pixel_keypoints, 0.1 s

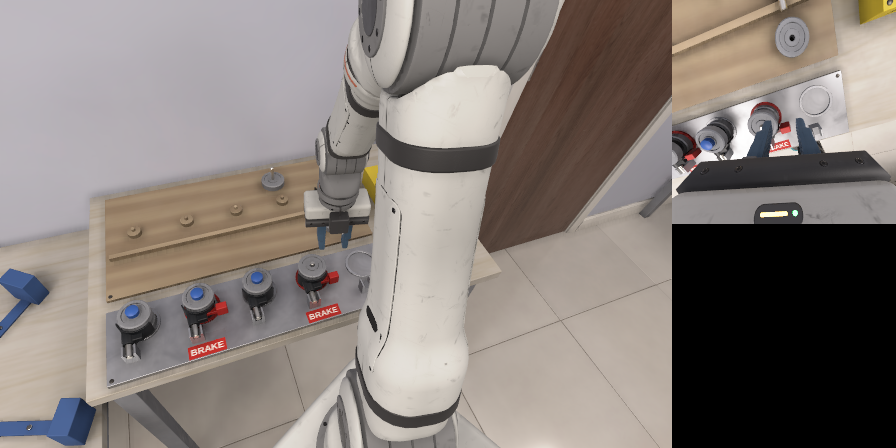R -5 34 773, -6 65 76, 99 -5 13, 33. Base. Camera 1594, 6 -65 -76

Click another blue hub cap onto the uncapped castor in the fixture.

R527451537508516532534513532 B500500500
